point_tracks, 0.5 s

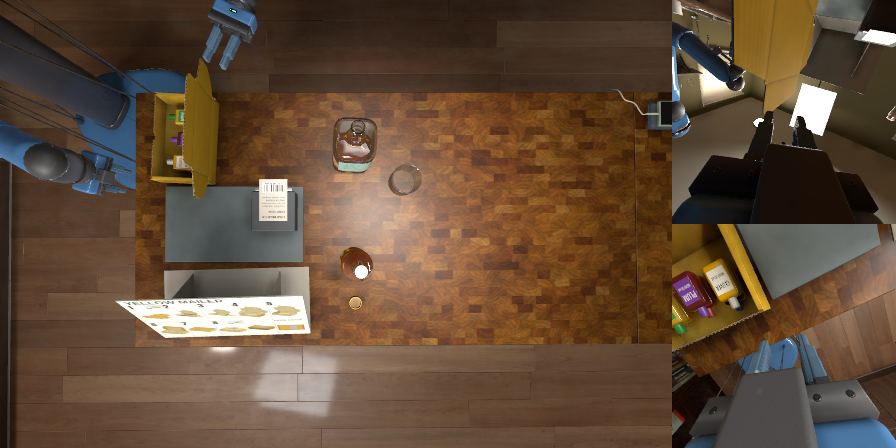R -564 -115 1054, 18 7 98, -26 97 -2, 40. L -274 -378 920, -41 91 -2, 91 41 5, 30. Base. Camera 1175, 1 -2 -100
0: (84.3, 170.3, 0.936)
1: (123.5, 168.2, 1.055)
2: (117.3, 190.2, 1.054)
10: (236.8, 10.7, 0.923)
11: (225.4, 62.7, 0.921)
12: (205.1, 53.3, 0.919)
base: (0.000, 0.000, 0.000)

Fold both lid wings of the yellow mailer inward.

0: (101.6, 168.9, 0.924)
1: (139.1, 166.1, 1.042)
2: (135.2, 188.9, 1.041)
10: (236.8, 11.0, 0.923)
11: (225.4, 62.9, 0.922)
12: (205.2, 53.6, 0.919)
